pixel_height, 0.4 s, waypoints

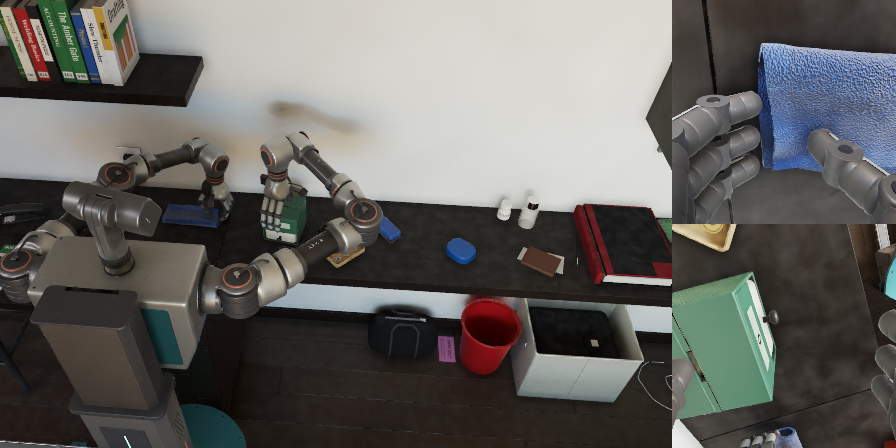R -147 1297 1338, 0 100 0, -37 0 -93, 117, tips 0 -68 145, 23 66 147, 0 66 147, -23 66 146. L -387 1447 1490, -10 100 1, -99 -10 12, 30, tips 0 24 145, 23 -23 147, 0 -23 147, -23 -23 147. Base. Camera 1476, 1 71 70, 100 -2 0

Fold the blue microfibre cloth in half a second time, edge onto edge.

R280211179t500499500i500501500m500499499r500500500 L216213018501500500501t500500500i500499499m500500500r500500500 B500500500
